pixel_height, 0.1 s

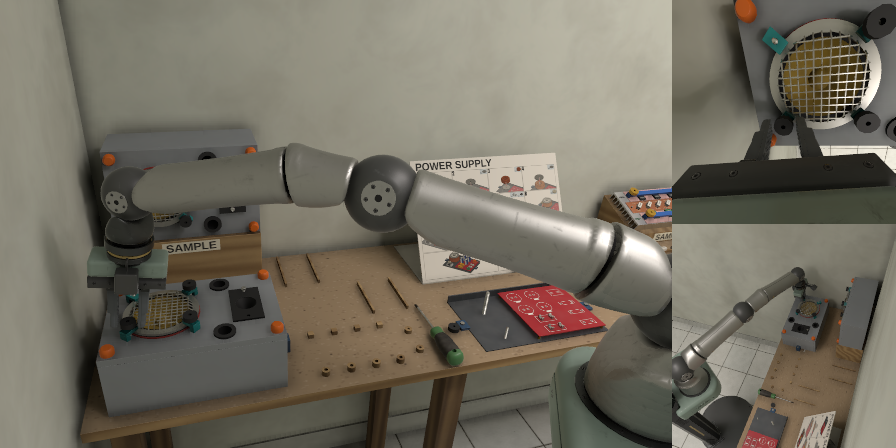R -318 513 655, -15 99 -1, 96 15 24, 30. Base. Camera 670, 2 45 89, 100 -4 0

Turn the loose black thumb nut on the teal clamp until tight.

R127317157508448501500
